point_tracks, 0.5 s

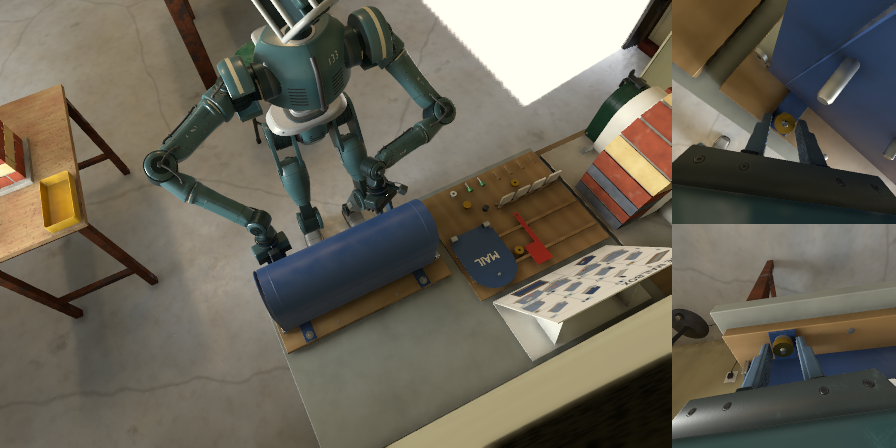R -179 139 1349, 21 68 70, 86 -46 20, 34. L 172 -20 1401, 29 72 63, -62 64 -45, 34. Base. Camera 2023, -9 -48 -87
0: (267.9, 241.8, 1.265)
1: (272.3, 269.9, 1.344)
2: (287.2, 261.9, 1.354)
10: (378.2, 189.7, 1.325)
11: (381.4, 222.3, 1.389)
12: (390.6, 212.1, 1.413)
base: (0.000, 0.000, 0.000)

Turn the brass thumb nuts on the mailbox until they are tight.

0: (267.6, 241.7, 1.264)
1: (275.4, 269.6, 1.341)
2: (283.8, 262.1, 1.356)
10: (378.3, 189.9, 1.324)
11: (384.7, 221.1, 1.389)
12: (387.8, 213.8, 1.411)
